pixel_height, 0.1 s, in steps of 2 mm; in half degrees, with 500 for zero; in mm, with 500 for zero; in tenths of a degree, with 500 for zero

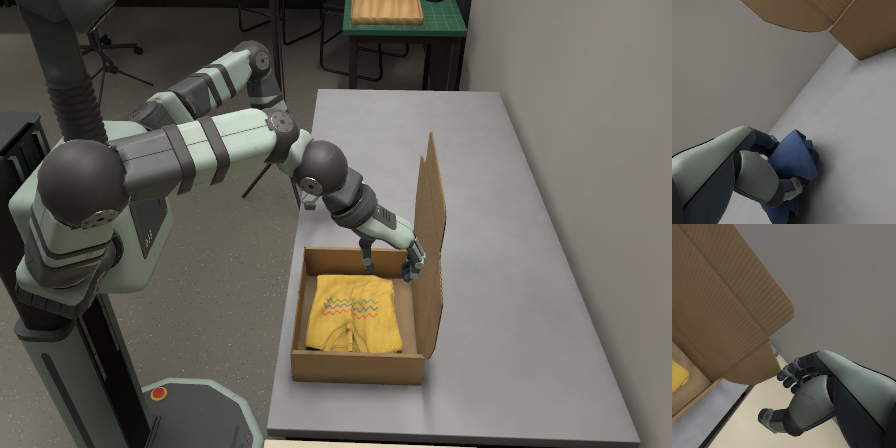R 76 574 616, 0 100 0, 100 0 -4, 40, tips 12 13 104, 18 65 105, 3 66 105, -10 66 102. L 74 900 1169, 42 91 -1, -91 42 3, 20, tips 13 -23 104, 18 -56 105, 4 -56 105, -10 -52 103. Base. Camera 1702, 0 63 78, 100 0 0

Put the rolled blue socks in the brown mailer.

R387265564500500500501t500500500i500500500m500500500r500500500 L364212401500500500489t500491499i499505499m500503500r500500500 B500500500
